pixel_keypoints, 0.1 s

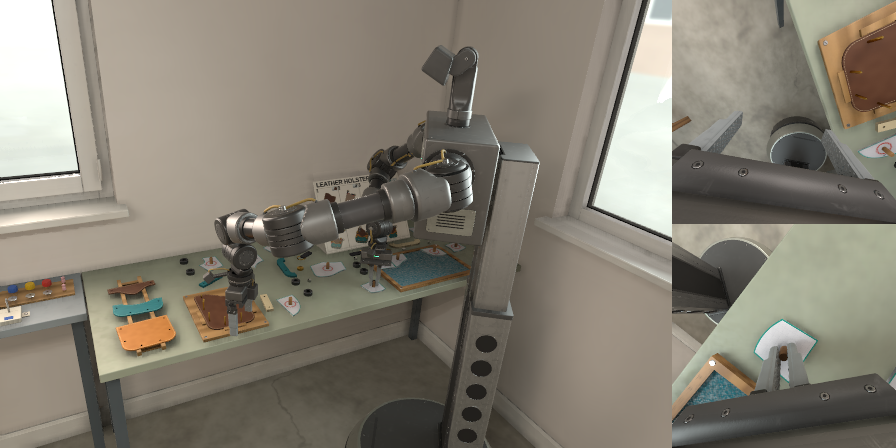R 139 212 1872, -7 97 25, -99 -10 9, 12. L -264 265 1433, -5 91 41, 17 -39 90, 110. Base. Camera 970, 5 -91 -41

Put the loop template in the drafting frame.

R540534498540582499534581498 L404584500 B500500500
